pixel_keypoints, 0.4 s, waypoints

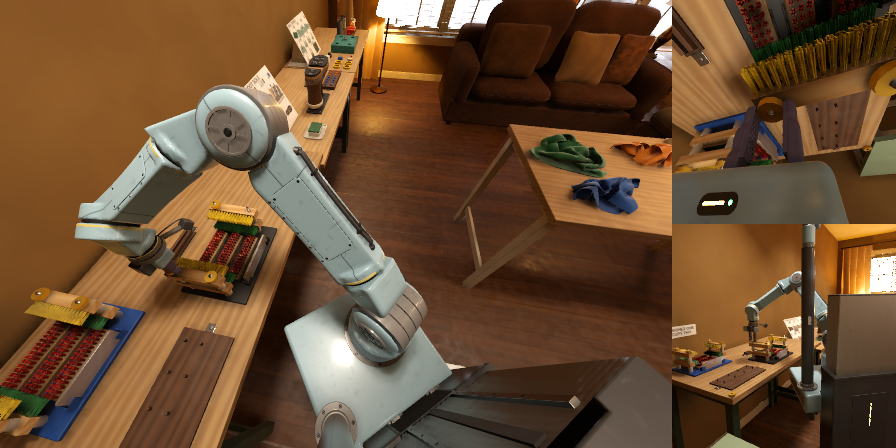R -408 114 564, -1 59 81, 96 24 -17, 27. Camera 1463, 0 -59 -81

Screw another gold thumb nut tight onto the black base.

R299534489334565495334576488
